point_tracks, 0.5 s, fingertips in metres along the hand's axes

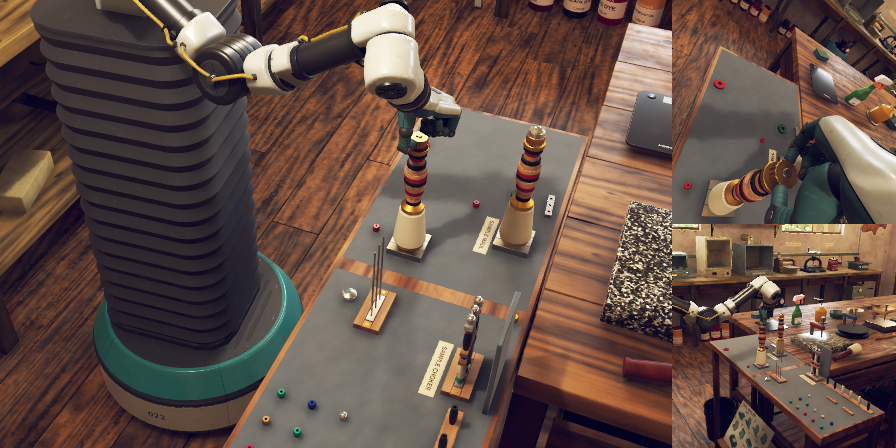R 135 -127 1335, -1 74 68, 69 -49 54, 13, tips 17 27 107, 18 66 108, 7 44 67, -10 40 59, -21 39 54. Base. Camera 1895, 1 -74 -67
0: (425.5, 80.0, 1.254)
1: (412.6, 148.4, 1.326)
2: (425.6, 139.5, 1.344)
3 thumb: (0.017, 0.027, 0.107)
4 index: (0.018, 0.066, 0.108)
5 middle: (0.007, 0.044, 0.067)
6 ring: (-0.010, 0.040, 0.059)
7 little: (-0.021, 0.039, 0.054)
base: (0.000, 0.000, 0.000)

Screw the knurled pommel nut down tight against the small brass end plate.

0: (424.0, 80.5, 1.254)
1: (411.5, 143.2, 1.337)
2: (423.8, 145.3, 1.334)
3 thumb: (0.018, 0.033, 0.104)
4 index: (0.019, 0.057, 0.104)
5 middle: (0.007, 0.045, 0.063)
6 ring: (-0.010, 0.041, 0.057)
7 little: (-0.021, 0.041, 0.051)
